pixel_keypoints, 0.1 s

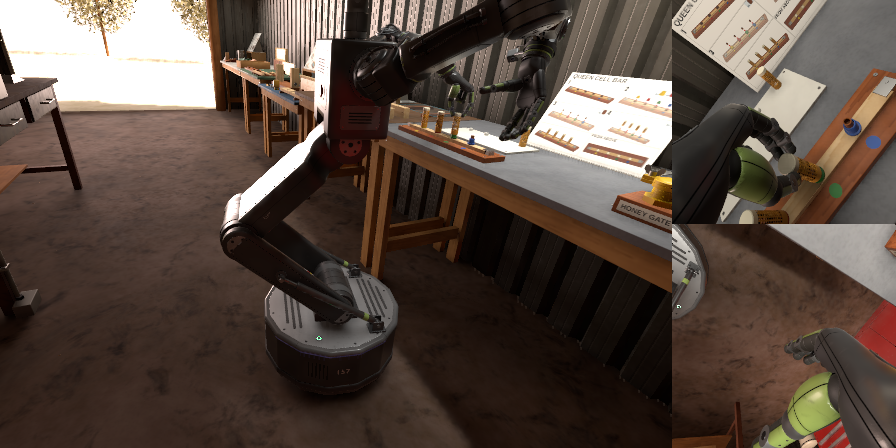R 363 -252 803, -84 53 -10, 51 84 20, 96, tips 15 -12 123, 21 106 124, 4 106 125, -13 107 122, -28 104 102. L 430 -392 1241, -3 87 49, -100 0 -5, 19, tips 15 -30 125, 24 -64 125, 6 -65 125, -10 -41 59, -22 -41 54. Base. Camera 1132, 5 -89 -45

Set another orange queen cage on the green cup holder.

R698296500646299500667368500 L627282502617336502623336502t500493499i499503499m500503499r500500500l500500500 B500500500
